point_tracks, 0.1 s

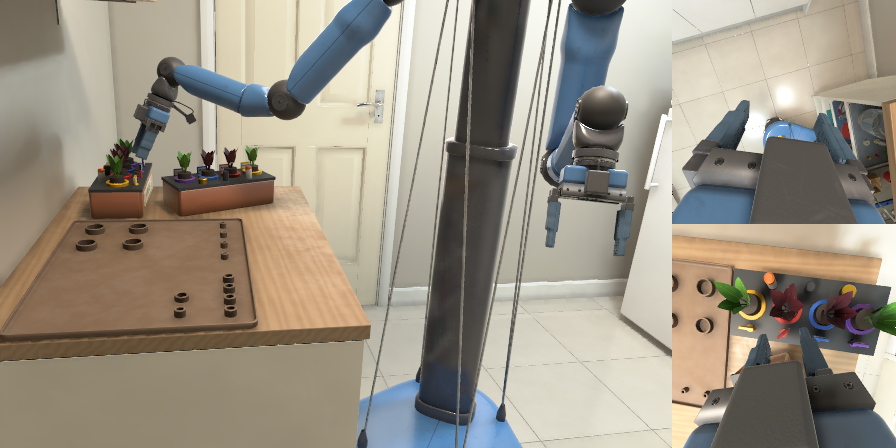R -512 -188 1510, -41 91 11, -49 -31 81, 44. L 402 33 936, -14 99 -4, -97 -13 22, 94. Base. Camera 495, 5 -94 -33
0: (156.2, 108.2, 1.498)
1: (141.7, 153.5, 1.484)
2: (136.5, 148.3, 1.536)
10: (592.5, 170.3, 0.941)
11: (546.7, 238.7, 0.949)
12: (621.5, 248.2, 0.924)
base: (0.000, 0.000, 0.000)

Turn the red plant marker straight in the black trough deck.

0: (155.1, 107.1, 1.505)
1: (145.2, 153.2, 1.491)
2: (136.0, 148.3, 1.538)
10: (592.6, 170.3, 0.941)
11: (546.8, 238.8, 0.948)
12: (621.5, 248.2, 0.924)
